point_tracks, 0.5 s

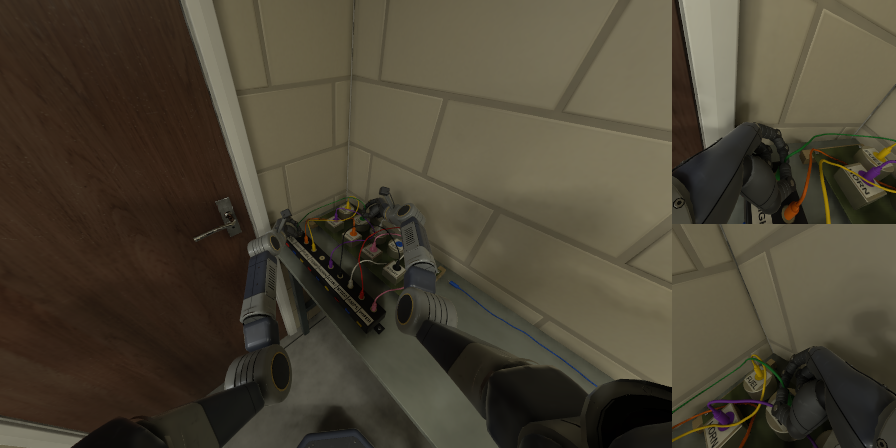R 104 -45 872, -73 27 63, 36 -63 69, 0, tips 20 38 105, 21 52 107, 6 45 63, -10 42 56, -22 42 51. L -135 21 836, 60 13 79, 63 52 -57, 0, tips 20 -39 105, 23 -51 107, 7 -45 63, -10 -43 56, -22 -42 51. Base. Camera 625, 0 -75 -66
0: (388.7, 201.1, 0.796)
1: (361.0, 213.0, 0.865)
2: (362.4, 209.9, 0.879)
3: (0.020, 0.038, 0.105)
4: (0.021, 0.052, 0.107)
5: (0.006, 0.045, 0.063)
6: (-0.010, 0.042, 0.056)
7: (-0.022, 0.042, 0.051)
10: (272.4, 224.5, 0.742)
11: (300.3, 230.0, 0.831)
12: (297.4, 227.2, 0.842)
13: (0.020, -0.039, 0.105)
14: (0.023, -0.051, 0.107)
15: (0.007, -0.045, 0.063)
16: (-0.010, -0.043, 0.056)
17: (-0.022, -0.042, 0.051)
base: (0.000, 0.000, 0.000)

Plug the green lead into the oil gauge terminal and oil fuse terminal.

0: (389.7, 198.5, 0.791)
1: (361.4, 211.8, 0.856)
2: (363.3, 207.7, 0.876)
3: (0.017, 0.031, 0.107)
4: (0.019, 0.063, 0.108)
5: (0.006, 0.043, 0.074)
6: (-0.010, 0.040, 0.064)
7: (-0.022, 0.040, 0.056)
10: (273.6, 227.3, 0.753)
11: (301.0, 233.1, 0.842)
12: (298.1, 230.3, 0.853)
13: (0.018, -0.042, 0.104)
14: (0.020, -0.047, 0.105)
15: (0.007, -0.044, 0.065)
16: (-0.010, -0.042, 0.058)
17: (-0.021, -0.041, 0.053)
